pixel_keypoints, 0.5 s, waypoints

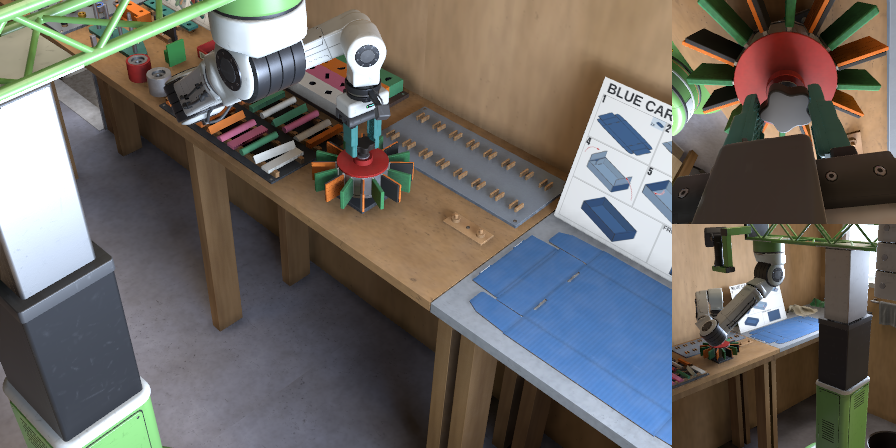R 53 -160 1777, 1 75 66, 83 -37 42, 43. Base. Camera 1161, -1 -76 -65

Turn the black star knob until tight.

R526304501514374515537386487 B500500500
